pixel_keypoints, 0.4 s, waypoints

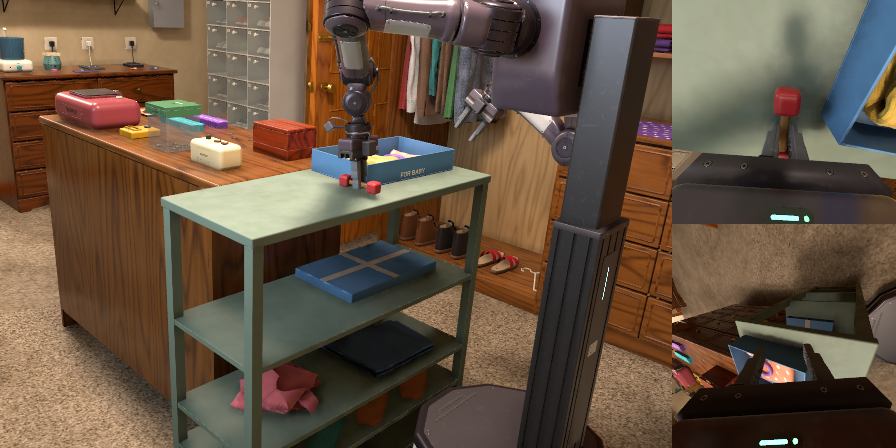R 402 -287 1961, -49 71 51, 59 70 -40, 55. L 60 -104 1636, 3 96 26, 64 -22 74, 11. Base. Camera 1362, 5 -94 -33

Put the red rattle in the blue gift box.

R651314500620349500636372500 L525325490529394489524396492 B500500500
